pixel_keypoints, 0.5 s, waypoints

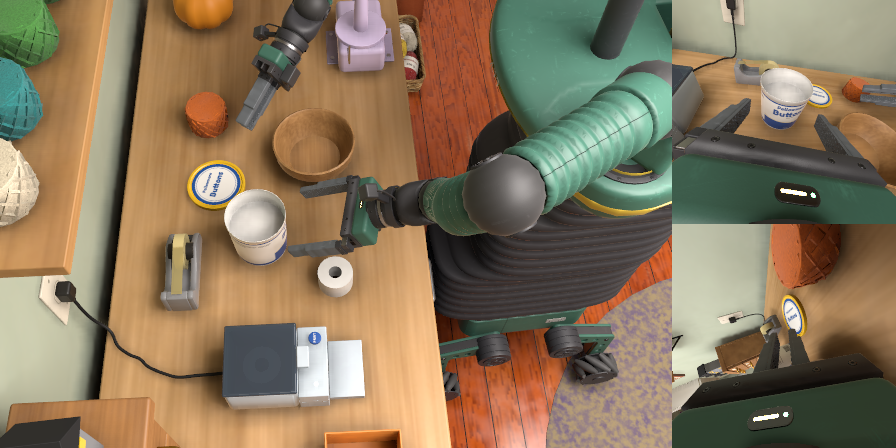R -176 -203 1379, -49 87 0, 25 14 96, 18. L -59 -6 1244, -87 12 48, 15 -86 49, 110. Camera 1183, -1 -49 -87

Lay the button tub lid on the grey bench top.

done
